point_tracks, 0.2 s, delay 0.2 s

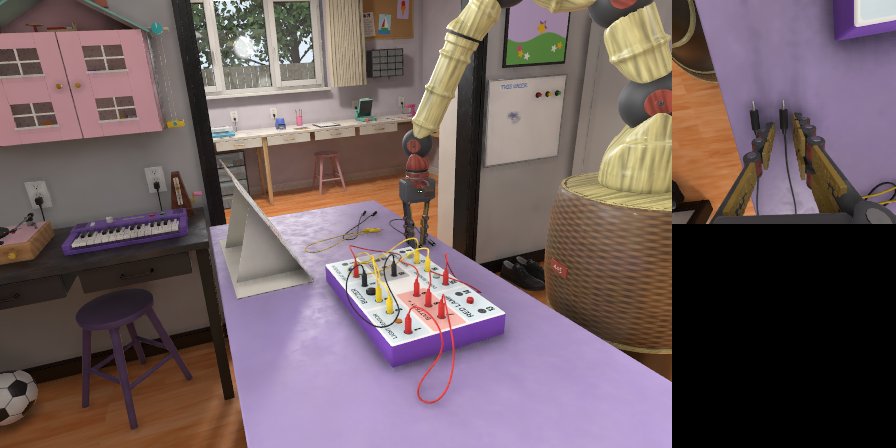R 237 42 1224, 6 94 34, -97 13 -19, 26. Base. Camera 490, -6 -94 -34
0: (416.1, 198.2, 1.183)
1: (423.0, 236.3, 1.228)
2: (408.5, 238.4, 1.220)
base: (0.000, 0.000, 0.000)

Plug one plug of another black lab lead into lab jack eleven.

0: (416.7, 199.8, 1.184)
1: (420.9, 238.1, 1.228)
2: (411.5, 239.5, 1.222)
